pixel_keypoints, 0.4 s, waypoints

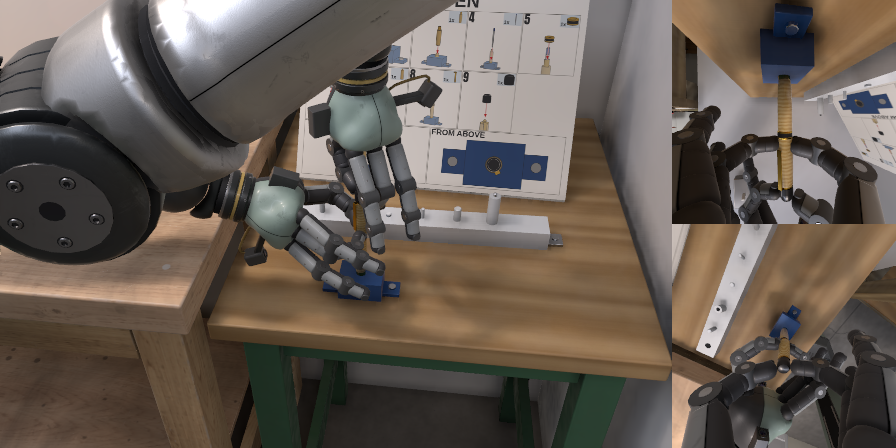R 29 -31 758, 3 78 62, 46 54 -71, 13, tips 0 -17 129, 23 78 145, 0 14 131, -23 80 144. L 36 9 788, 94 26 21, 3 -68 73, 9, tips 0 15 129, 23 -77 145, 0 -12 130, -23 -77 145. Base. Camera 1405, -4 -79 -61

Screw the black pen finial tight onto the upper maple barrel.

R521323501508457491539461511t500497500i500518489m500503500r500514492 L434471500528501496528518505t500486493i500499500m500529472r500499500 B500500500
